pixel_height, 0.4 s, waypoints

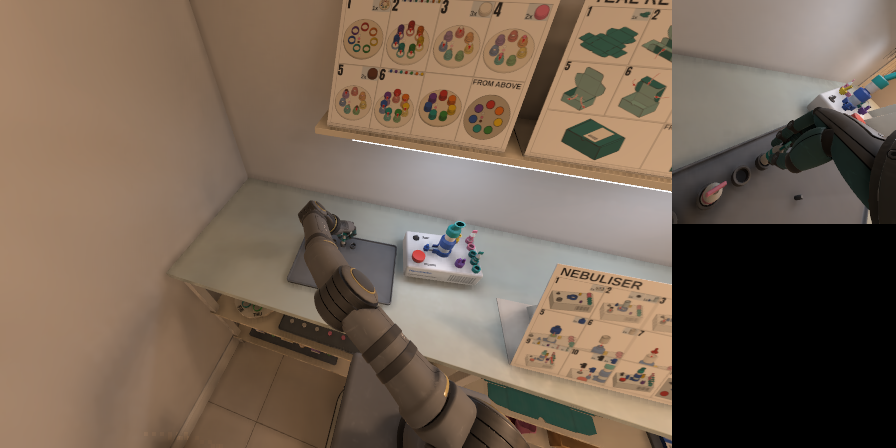R 30 680 539, -4 98 17, 98 0 22, 7, tips 12 29 105, 20 48 106, 6 49 106. Base. Head 17 49. Camera 735, 0 75 66, 100 0 0

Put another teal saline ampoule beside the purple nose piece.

R359234114500499500493t501508498i499495499m499496498 B500500500
